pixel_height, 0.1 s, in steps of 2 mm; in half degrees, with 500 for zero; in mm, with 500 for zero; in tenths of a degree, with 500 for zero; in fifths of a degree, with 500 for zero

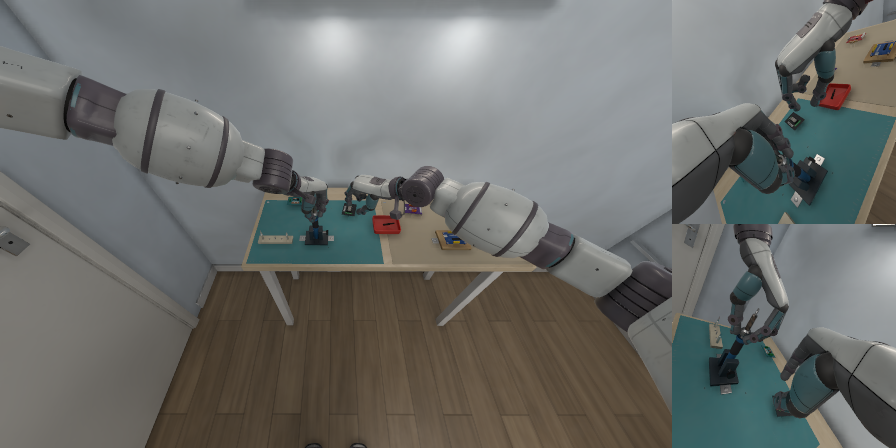R 66 534 551, -26 94 22, -72 -35 60, 11, tips 21 36 153, 23 80 155, 9 54 93. L -69 527 509, -2 100 -1, -50 -2 -87, 13, tips 23 -39 153, 34 -70 154, 9 -75 154. Base. Head 0 49. Camera 1444, 0 75 66, 100 0 0

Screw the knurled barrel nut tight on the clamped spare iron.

R354205455500500500501t500500500i499500500m500500499 L314212458499524498487t497490498i499505498m500506498 B500500500
